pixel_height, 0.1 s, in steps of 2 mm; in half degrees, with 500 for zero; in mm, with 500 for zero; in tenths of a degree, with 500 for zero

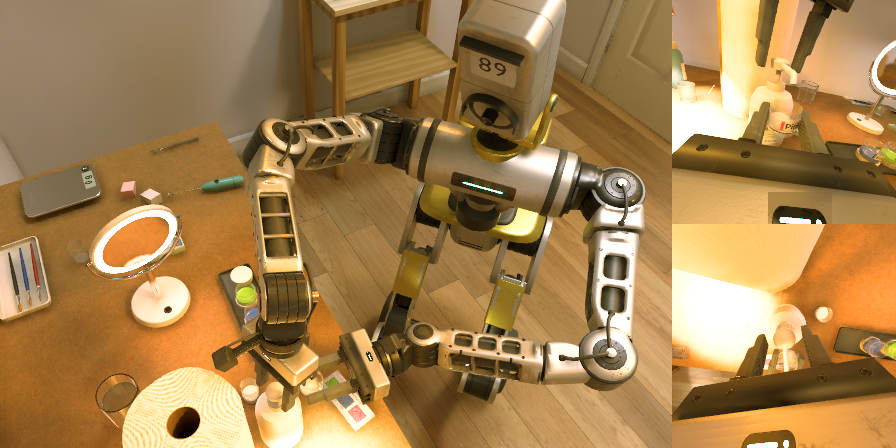R -93 806 381, -13 98 -14, -72 0 70, 48. L -44 864 418, -94 0 -35, -35 0 94, 39. Base. Camera 1706, 0 75 67, 100 0 0

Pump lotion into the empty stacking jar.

R274389451500500500500 L309383421500500500462 B500500500
